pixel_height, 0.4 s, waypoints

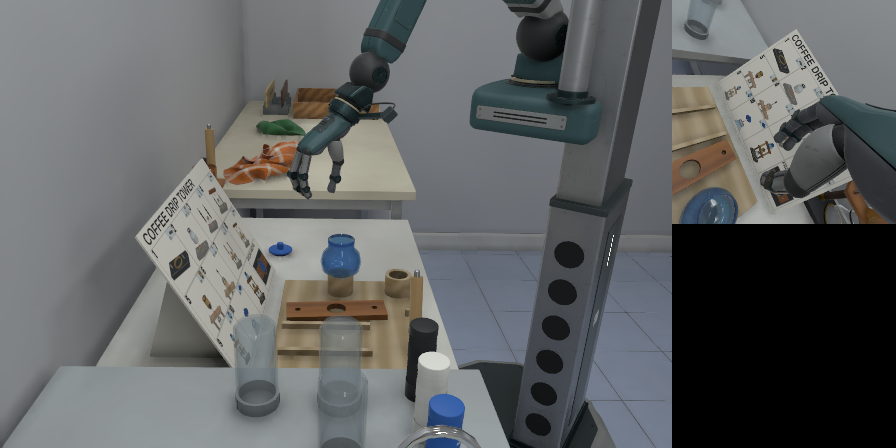R -27 351 1055, 0 100 0, -87 0 -49, 39, tips 15 20 124, 24 73 126, 7 73 125. Base. Camera 600, 1 37 93, 100 -2 0

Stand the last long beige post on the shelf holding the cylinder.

R376225217500470500499t500500500i500500500m500500500 B500500500
